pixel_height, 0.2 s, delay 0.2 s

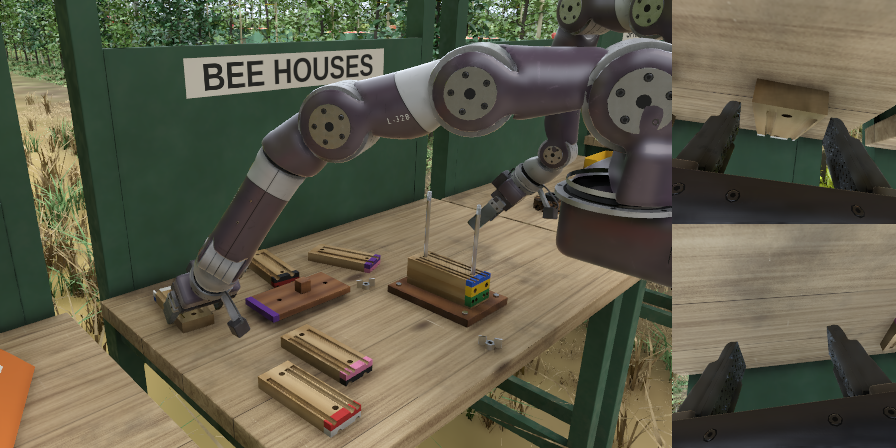R 334 430 1218, -52 77 37, -59 -1 -81, 76. L -248 481 890, -40 70 60, -82 1 -57, 76. Base. Camera 514, 0 34 94, 100 0 0

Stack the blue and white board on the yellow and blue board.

R482217085500500500500 L191311020500500500500 B500500500
